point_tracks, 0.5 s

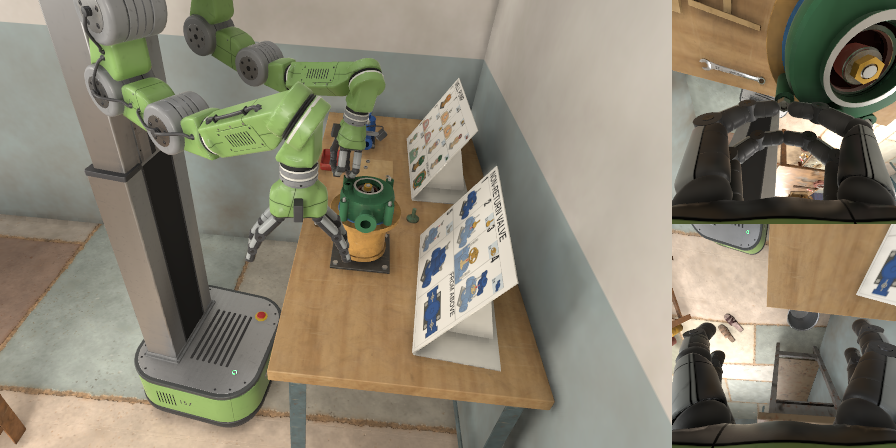R -65 47 787, -5 79 61, 100 1 7, 126, tips 18 -82 142, 18 82 142, -18 82 142, -18 -82 142. L 12 -130 1161, -22 78 58, 18 62 -76, 7, tips 18 11 130, 18 -12 131, -18 -6 130, -18 6 130. Base. Camera 836, 5 -78 -62
0: (297.9, 193.0, 0.714)
1: (255.8, 249.3, 0.782)
2: (339.3, 249.9, 0.792)
3: (0.018, -0.082, 0.142)
4: (0.018, 0.082, 0.142)
5: (-0.018, 0.082, 0.142)
6: (-0.018, -0.082, 0.142)
10: (350.7, 131.1, 1.092)
11: (340.6, 175.7, 1.151)
12: (338.6, 170.0, 1.172)
13: (0.018, 0.011, 0.130)
14: (0.018, -0.012, 0.131)
15: (-0.018, -0.006, 0.130)
16: (-0.018, 0.006, 0.130)
base: (0.000, 0.000, 0.000)

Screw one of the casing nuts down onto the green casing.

0: (298.0, 193.1, 0.713)
1: (255.9, 249.4, 0.782)
2: (339.4, 250.1, 0.792)
3: (0.018, -0.083, 0.141)
10: (350.8, 131.4, 1.091)
11: (339.1, 170.8, 1.170)
12: (344.6, 168.2, 1.181)
13: (0.018, 0.009, 0.129)
14: (0.018, -0.007, 0.128)
15: (-0.018, -0.003, 0.128)
16: (-0.018, 0.002, 0.128)
